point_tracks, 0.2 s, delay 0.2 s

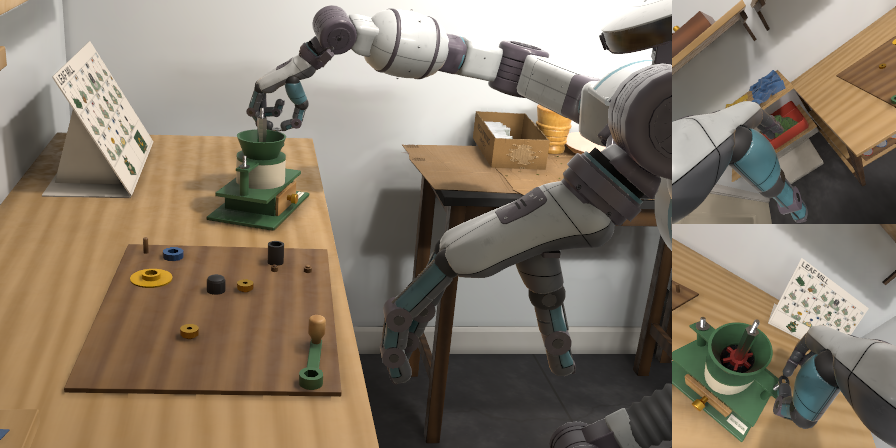R -131 -208 1891, -5 93 37, -99 -9 9, 5, tips 24 39 134, 27 74 136, 9 54 89. L 126 115 747, -5 93 37, 100 3 5, 119, tips 21 13 152, 30 -130 154, 6 -130 154. Base. Camera 665, 5 -93 -37
0: (276.5, 74.7, 1.846)
1: (281.0, 129.1, 1.890)
2: (269.8, 128.2, 1.892)
3: (0.024, 0.039, 0.134)
4: (0.027, 0.074, 0.136)
5: (0.009, 0.054, 0.089)
10: (496.5, 226.9, 0.703)
11: (558.7, 356.6, 0.751)
12: (400.7, 352.6, 0.743)
13: (0.021, 0.013, 0.152)
14: (0.030, -0.130, 0.154)
15: (0.006, -0.130, 0.154)
base: (0.000, 0.000, 0.000)

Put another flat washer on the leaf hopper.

0: (276.5, 77.4, 1.848)
1: (280.0, 131.6, 1.892)
2: (269.8, 130.7, 1.894)
3: (0.025, 0.040, 0.133)
4: (0.027, 0.072, 0.134)
5: (0.009, 0.055, 0.088)
10: (496.7, 226.7, 0.703)
11: (558.9, 356.5, 0.750)
12: (400.8, 352.4, 0.743)
